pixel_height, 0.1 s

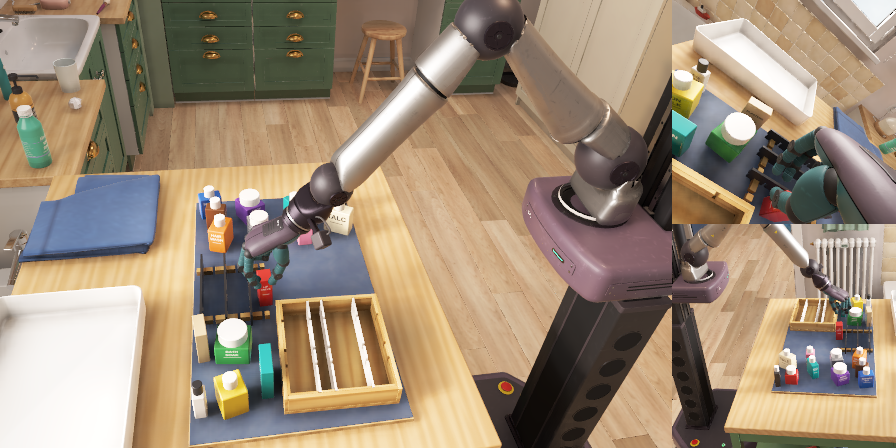R -91 756 765, -3 100 0, -99 -3 -14, 12, tips 15 33 124, 24 60 125, 6 60 125, -10 40 66, -21 39 60. Base. Camera 872, 4 63 78, 100 -6 0

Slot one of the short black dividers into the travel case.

R236261118499498501501t500500500i500500500m501499500r500500500l500500500 B500500500
